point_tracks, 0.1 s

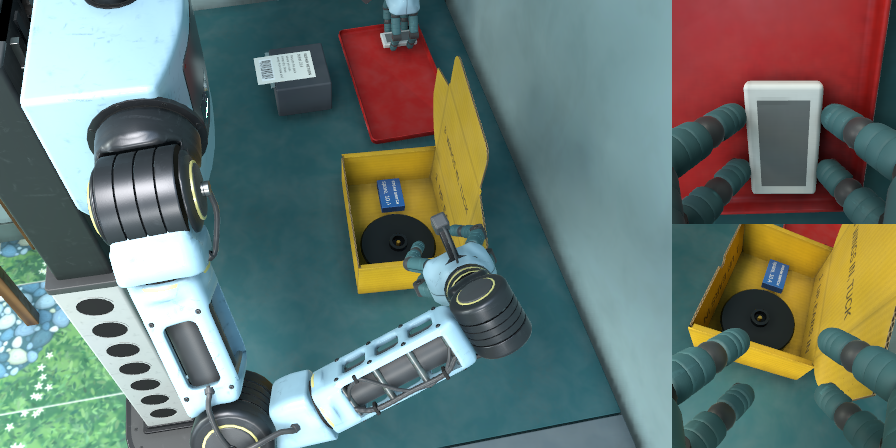R 145 37 930, -8 -27 96, 91 -42 -4, 37, tips 19 -26 131, 19 26 131, -19 26 131, -19 -26 131. L 137 -412 1490, 1 56 83, -16 -82 55, 40, tips 19 28 131, 19 -28 131, -19 -28 131, -19 28 131. Base. Camera 1022, -1 -56 -83
0: (464.6, 281.5, 0.815)
1: (422.6, 259.1, 0.931)
2: (460.5, 241.7, 0.929)
3: (0.019, -0.026, 0.131)
4: (0.019, 0.026, 0.131)
5: (-0.019, 0.026, 0.131)
6: (-0.019, -0.026, 0.131)
10: (402.0, -12.5, 1.390)
11: (395.1, 25.0, 1.506)
12: (401.0, 43.3, 1.473)
13: (0.019, 0.028, 0.131)
14: (0.019, -0.028, 0.131)
15: (-0.019, -0.028, 0.131)
16: (-0.019, 0.028, 0.131)
base: (0.000, 0.000, 0.000)

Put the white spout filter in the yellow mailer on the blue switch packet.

0: (464.8, 281.2, 0.815)
1: (422.5, 258.9, 0.931)
2: (460.8, 241.4, 0.929)
3: (0.019, -0.027, 0.131)
4: (0.019, 0.027, 0.131)
5: (-0.019, 0.027, 0.131)
6: (-0.019, -0.027, 0.131)
10: (402.1, -12.1, 1.391)
11: (396.0, 28.1, 1.502)
12: (400.1, 41.0, 1.479)
13: (0.019, 0.018, 0.128)
14: (0.019, -0.013, 0.127)
15: (-0.019, -0.014, 0.127)
16: (-0.019, 0.014, 0.127)
